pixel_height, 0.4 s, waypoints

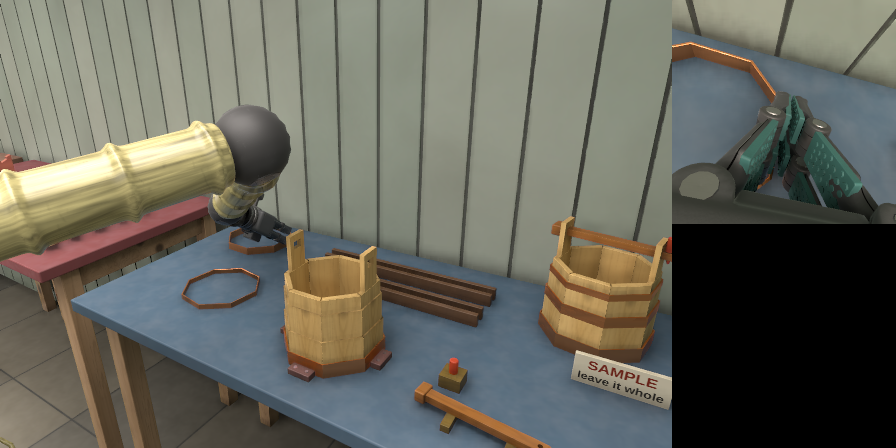R -164 521 1245, 48 59 65, 80 0 -60, 2. Camera 563, -1 37 93, 100 3 0

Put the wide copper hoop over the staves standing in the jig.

R283207134500507499499
